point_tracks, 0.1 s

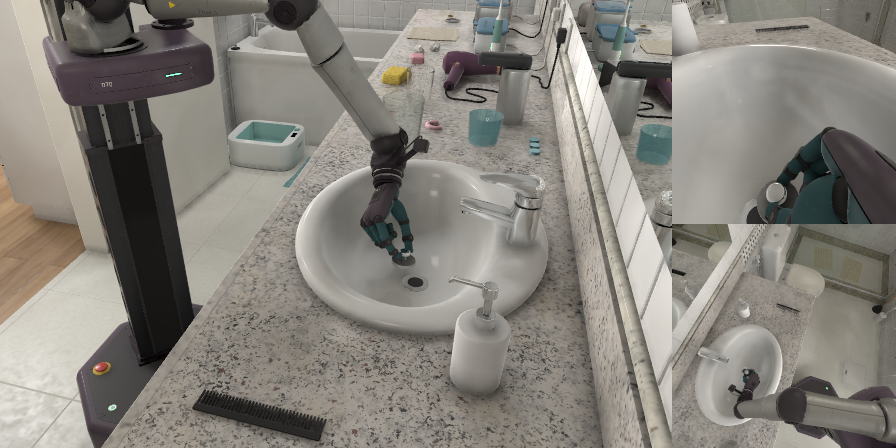R 131 52 1094, 44 90 5, -70 38 -60, 8, tips 15 31 124, 15 63 125, 6 44 66, -10 42 59, -22 41 53. Camera 1425, -1 -84 -54
0: (374.9, 194.7, 1.088)
1: (406.0, 246.5, 1.102)
2: (397.1, 252.3, 1.085)
3: (0.015, 0.031, 0.124)
4: (0.015, 0.063, 0.125)
5: (0.006, 0.044, 0.066)
6: (-0.010, 0.042, 0.059)
7: (-0.022, 0.041, 0.053)

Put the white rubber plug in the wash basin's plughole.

0: (385.7, 208.7, 1.092)
1: (415.9, 260.6, 1.104)
2: (409.7, 265.0, 1.092)
3: (0.015, 0.038, 0.122)
4: (0.016, 0.055, 0.123)
5: (0.006, 0.045, 0.065)
6: (-0.011, 0.042, 0.059)
7: (-0.021, 0.041, 0.052)
